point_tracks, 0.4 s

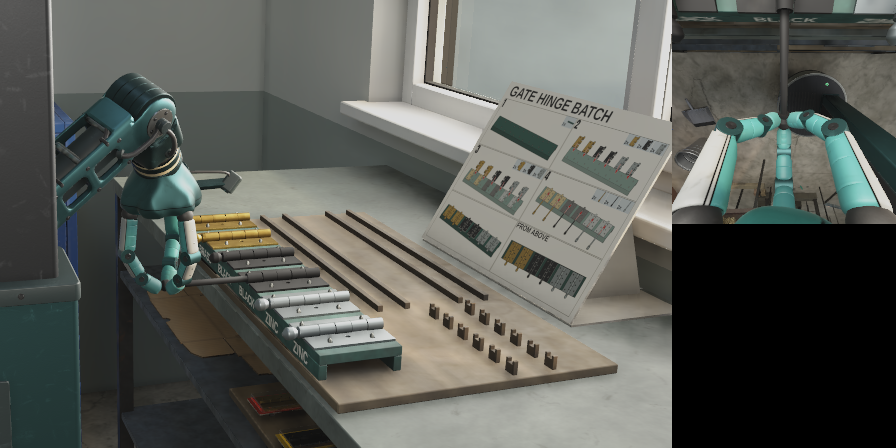R -215 72 1298, -1 96 29, -11 28 -95, 9, tips 0 -13 151, 11 6 151, -11 6 151. Base. Camera 476, 5 -96 -26
0: (159.9, 187.6, 1.263)
1: (167.2, 276.2, 1.312)
2: (160.8, 284.0, 1.284)
3: (0.000, -0.013, 0.151)
4: (0.011, 0.006, 0.151)
5: (-0.011, 0.006, 0.151)
base: (0.000, 0.000, 0.000)

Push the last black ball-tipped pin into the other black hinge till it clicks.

0: (164.3, 187.1, 1.265)
1: (171.6, 275.5, 1.313)
2: (165.3, 283.4, 1.285)
3: (0.000, 0.007, 0.139)
4: (-0.013, -0.010, 0.132)
5: (0.013, -0.009, 0.134)
